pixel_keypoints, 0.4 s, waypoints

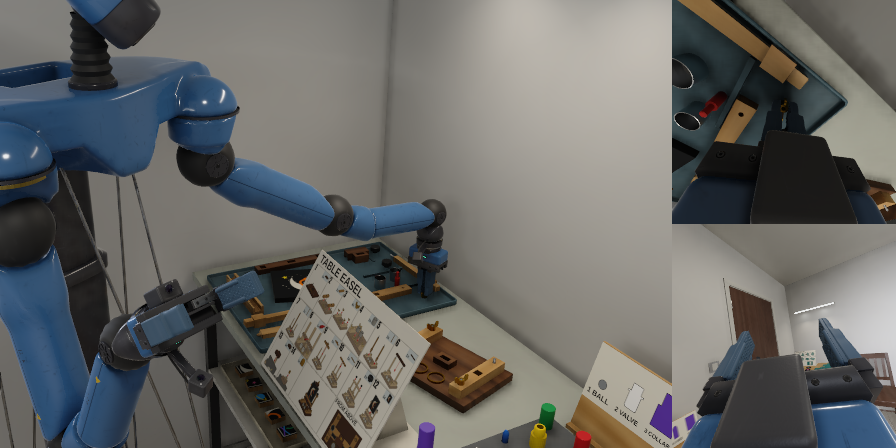R -132 86 779, 64 -32 -70, -64 29 -72, 94. L 243 177 1915, -3 92 40, 80 26 -54, 11. Base. Camera 943, 3 -92 -40

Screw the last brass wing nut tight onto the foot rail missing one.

R330649500 L591535500590596501585593498 B500500500
